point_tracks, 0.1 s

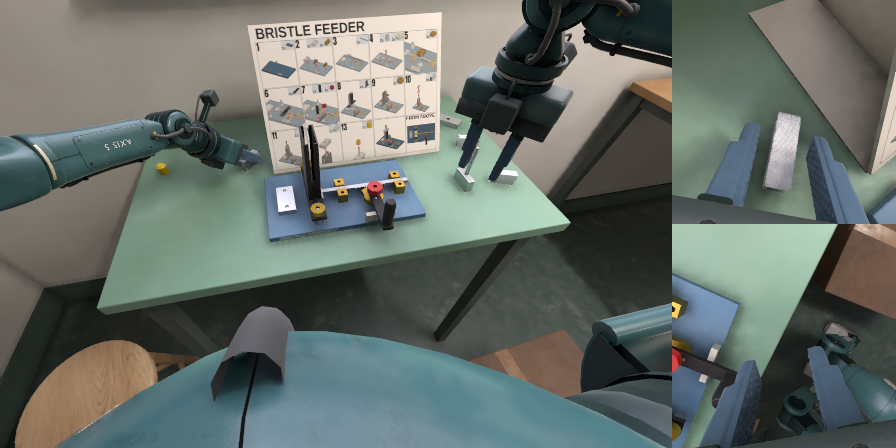R 216 -88 435, 0 65 76, 77 49 -41, 36. L -210 -163 695, 36 -1 93, 86 40 -32, 36. Base. Head -12 50. Camera 1257, 0 -64 -77
0: (518.5, 82.1, 0.343)
1: (462.0, 156.3, 0.447)
2: (498.7, 171.5, 0.424)
10: (208.3, 142.5, 0.583)
11: (255.8, 158.6, 0.686)
12: (238.0, 151.1, 0.704)
base: (0.000, 0.000, 0.000)
head: (-0.210, 0.871)

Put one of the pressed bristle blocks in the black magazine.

10: (208.4, 142.5, 0.583)
11: (250.0, 156.1, 0.692)
12: (243.6, 153.4, 0.699)
